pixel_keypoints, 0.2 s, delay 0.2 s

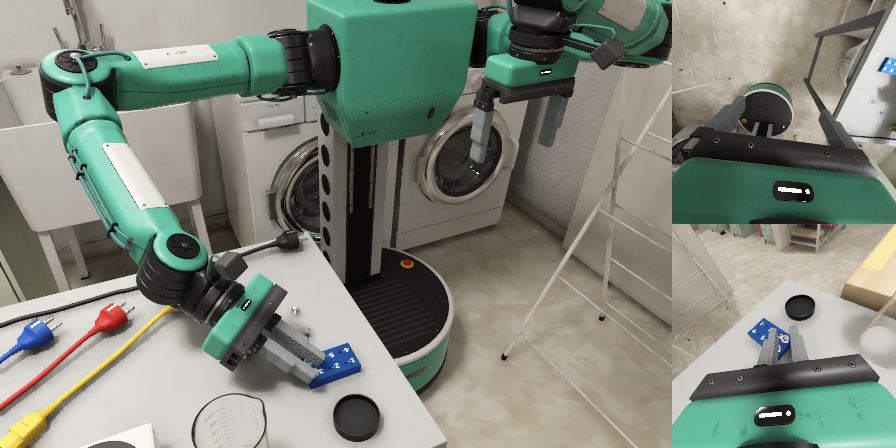R -32 174 586, 82 58 1, -36 53 -77, 17. L 246 -110 654, 0 82 57, -92 23 -33, 110. Camera 507, 0 -82 -57

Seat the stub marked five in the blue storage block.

R391607472477673480466707478 L696248500637393500711368500
